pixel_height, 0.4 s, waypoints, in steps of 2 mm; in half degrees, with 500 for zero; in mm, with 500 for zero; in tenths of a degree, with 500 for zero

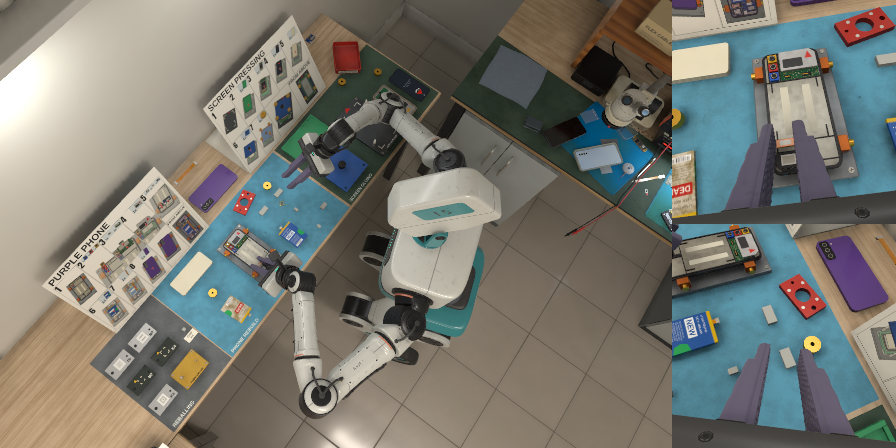R -16 1612 652, -56 79 -26, -43 0 90, 29. L -104 1661 395, -51 78 38, 60 0 80, 19. Base. Camera 2499, 8 95 30, 100 -8 0

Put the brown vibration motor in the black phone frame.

R288179444 L257263417500500500491 B500500500
